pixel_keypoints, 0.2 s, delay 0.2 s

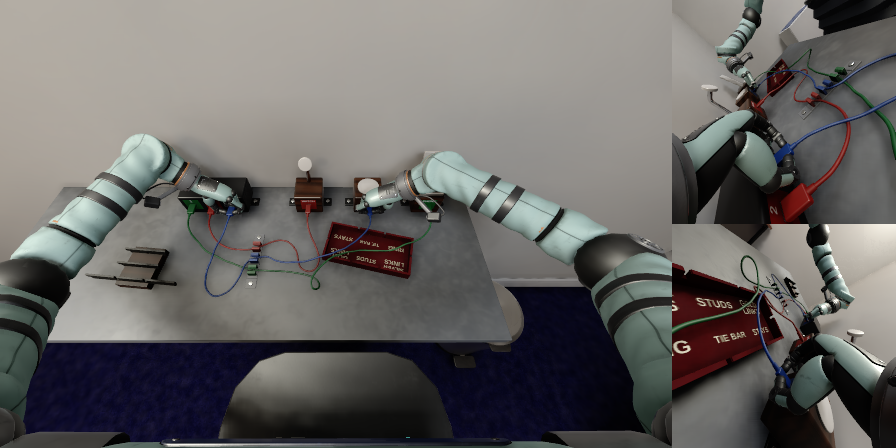R 80 -29 643, -19 36 91, -98 -2 -19, 1, tips 14 29 90, 16 48 91, 5 38 52. L -257 -25 641, 10 58 81, -99 3 11, 5, tips 14 -26 90, 15 -50 91, 6 -38 53. Base. Head 0 50. Camera 555, 0 -54 -84

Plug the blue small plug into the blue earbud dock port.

R548448503533483501528482504t502521488i506478478m500500500 L372431501394483500400483501t499491496i502510494m500500500 B500500500
